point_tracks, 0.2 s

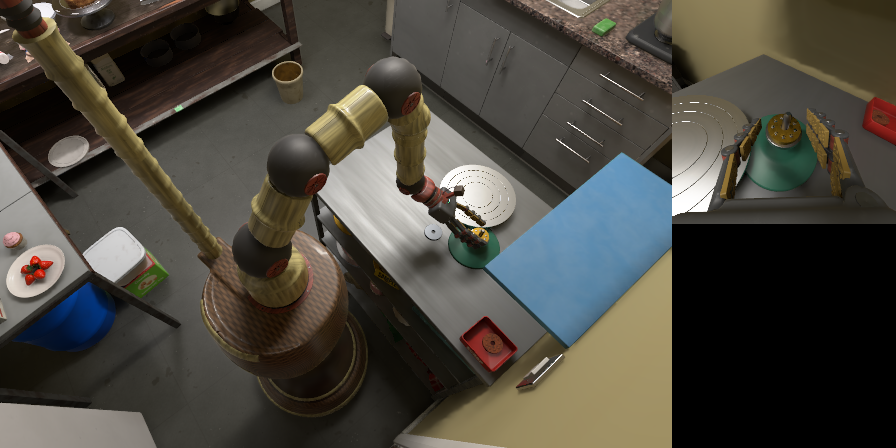R 436 24 1158, 80 54 26, -32 75 -58, 73. Base. Camera 1146, -6 -47 -88
0: (449.0, 209.5, 1.127)
1: (478.8, 219.6, 1.185)
2: (475.8, 242.9, 1.130)
base: (0.000, 0.000, 0.000)

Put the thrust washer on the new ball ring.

0: (449.0, 209.2, 1.125)
1: (478.8, 219.4, 1.183)
2: (475.8, 242.7, 1.129)
